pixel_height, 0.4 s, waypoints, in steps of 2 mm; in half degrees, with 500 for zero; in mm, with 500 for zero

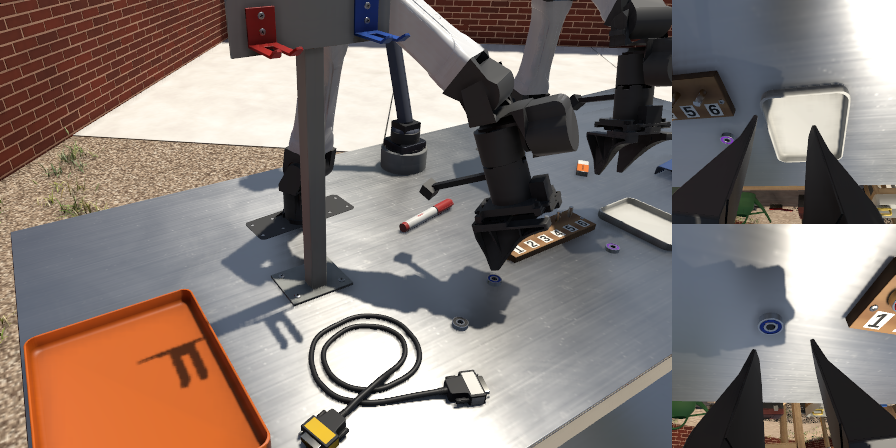R 241 434 622, 34 92 -22, 53 1 85, 42. L 495 392 843, 6 96 -27, 98 0 19, 42. Camera 1276, 0 52 85, 100 0 0

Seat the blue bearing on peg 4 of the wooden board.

R495261417500502499499 L608166442
